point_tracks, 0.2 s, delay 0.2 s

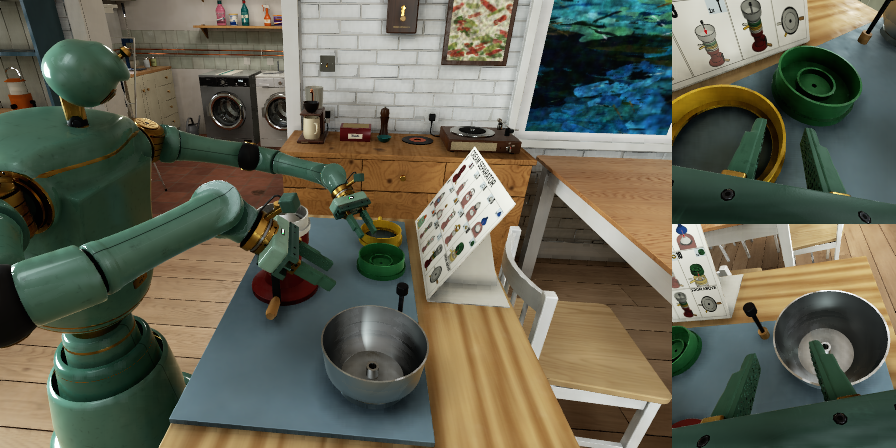R -17 85 691, 79 51 34, 8 46 -89, 50. L 88 21 1139, 47 80 -37, -82 26 -51, 36. Base. Camera 593, 1 -89 -45
0: (266.7, 237.4, 0.650)
1: (323.8, 261.0, 0.722)
2: (326.3, 283.9, 0.660)
10: (345.3, 198.0, 1.184)
11: (357.8, 233.0, 1.125)
12: (373.0, 227.8, 1.154)
base: (0.000, 0.000, 0.000)

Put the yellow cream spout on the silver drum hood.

0: (266.5, 237.2, 0.650)
1: (323.7, 260.9, 0.722)
2: (326.2, 283.8, 0.660)
10: (345.0, 201.0, 1.188)
11: (357.5, 236.0, 1.130)
12: (372.7, 230.8, 1.158)
